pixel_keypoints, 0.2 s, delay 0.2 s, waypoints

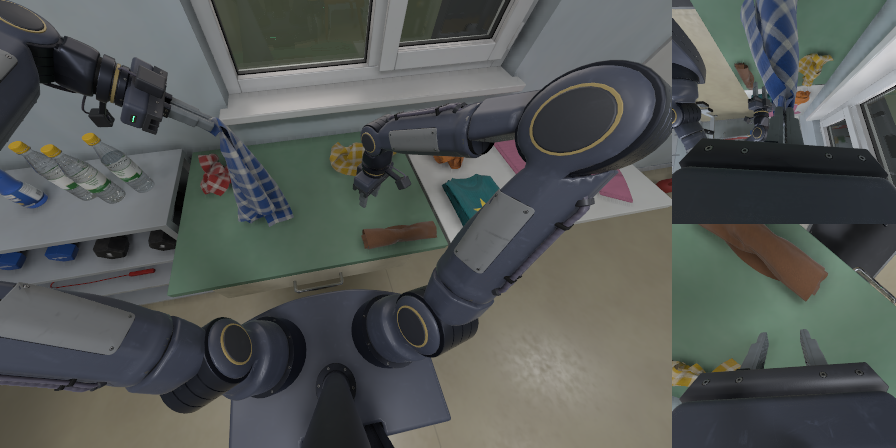R 99 -78 672, 1 49 87, -68 64 -36, 44. L -264 -208 457, 68 14 72, -17 -93 33, 2. Base. Head -10 60. Camera 1432, 0 -50 -87

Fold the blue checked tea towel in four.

R510427487519460485498475492 L306313604376352584375361589 B500500500
